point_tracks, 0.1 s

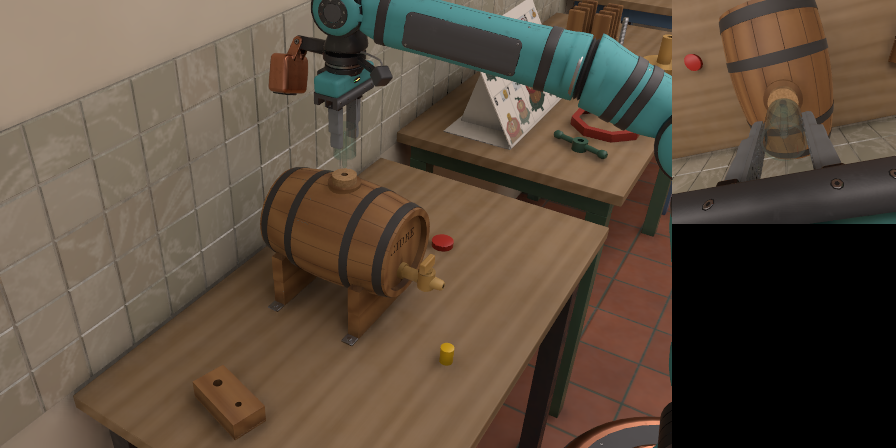R 15 -151 1214, 1 83 56, -56 46 -69, 38. Camera 898, -1 -83 -56
0: (343.5, 67.8, 1.147)
1: (352.9, 128.3, 1.234)
2: (334.2, 141.1, 1.194)

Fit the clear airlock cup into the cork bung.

0: (343.5, 69.2, 1.150)
1: (346.8, 133.5, 1.224)
2: (340.4, 137.9, 1.210)
